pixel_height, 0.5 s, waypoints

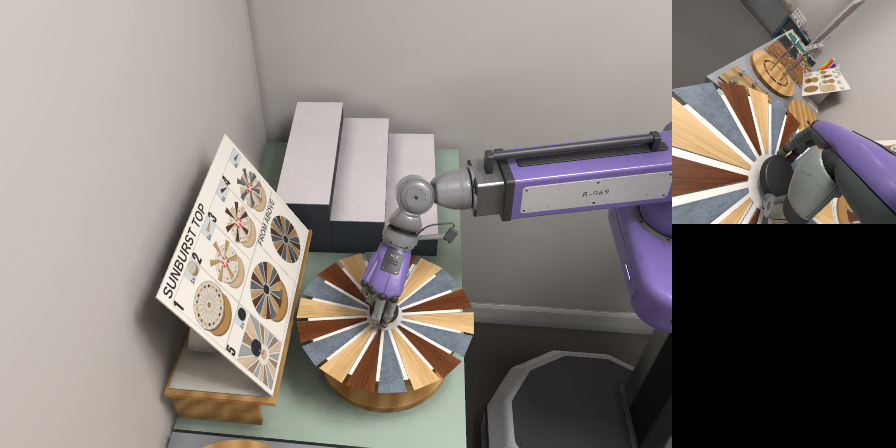R 54 953 752, -16 99 6, -33 0 -94, 49, tips 15 13 122, 24 76 123, 6 78 123, -8 29 64, -17 31 57. Base. Camera 1109, -3 69 72, 100 4 0

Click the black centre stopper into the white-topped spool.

R385309151500500500485t501519496i498486498m500490498r500500499l501500501 B500500500
